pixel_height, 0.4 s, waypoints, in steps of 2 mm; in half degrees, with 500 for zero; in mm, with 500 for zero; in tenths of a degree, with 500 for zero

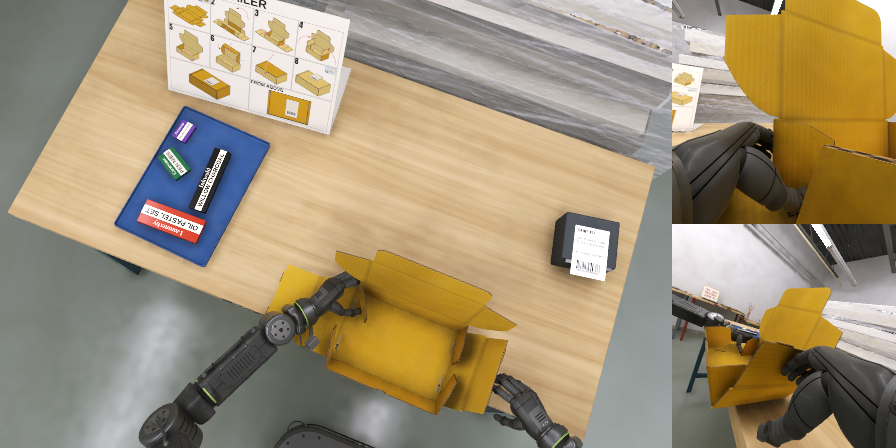R 330 1267 -4, -53 81 25, -31 -46 83, 63, tips 13 1 104, 18 76 105, 3 77 105, -10 78 102, -23 79 90. L 69 1343 217, 83 56 -3, -31 42 -86, 57, tips 16 -11 104, 18 -80 105, 3 -81 105, -11 -81 102, -23 -82 89. Base. Camera 2165, 1 96 28, 100 -1 0

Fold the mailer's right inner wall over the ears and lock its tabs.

R477382458522470483501t500500500i500503500m500500500r500500500l500500500 L360297407502500502502t471503495i500502500m500500500r500500500l500501501 B500500500
